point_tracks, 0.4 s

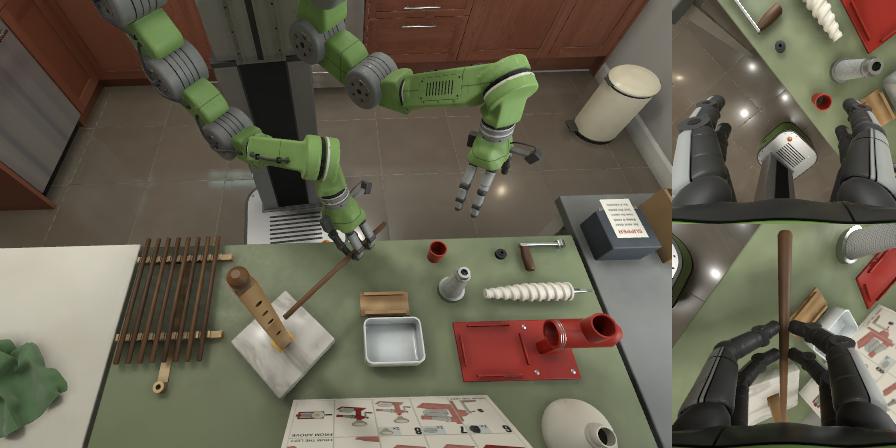R 46 55 801, 30 69 66, 66 34 -67, 7, tips 18 -11 147, 18 12 147, -18 11 147, -18 -12 146. L 329 -83 786, 16 61 78, -63 67 -39, 126, tips 18 74 147, 18 -74 147, -18 -74 147, -18 74 147. Base. Camera 854, -2 -50 -86
0: (339.9, 209.5, 0.722)
1: (351.1, 244.8, 0.810)
2: (359.5, 249.4, 0.792)
3: (0.018, -0.011, 0.147)
4: (0.018, 0.012, 0.147)
5: (-0.018, 0.011, 0.147)
6: (-0.018, -0.012, 0.146)
10: (491.5, 144.1, 0.692)
11: (466.1, 207.3, 0.757)
12: (496.2, 166.2, 0.814)
13: (0.018, 0.074, 0.147)
14: (0.018, -0.074, 0.147)
15: (-0.018, -0.074, 0.147)
16: (-0.018, 0.074, 0.147)
base: (0.000, 0.000, 0.000)

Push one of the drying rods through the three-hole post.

0: (338.0, 211.4, 0.718)
1: (350.3, 247.6, 0.803)
2: (356.5, 250.9, 0.790)
3: (0.018, -0.004, 0.144)
4: (0.018, 0.003, 0.143)
5: (-0.018, 0.001, 0.142)
6: (-0.018, -0.004, 0.143)
10: (491.4, 144.1, 0.692)
11: (466.0, 207.2, 0.757)
12: (496.1, 166.2, 0.814)
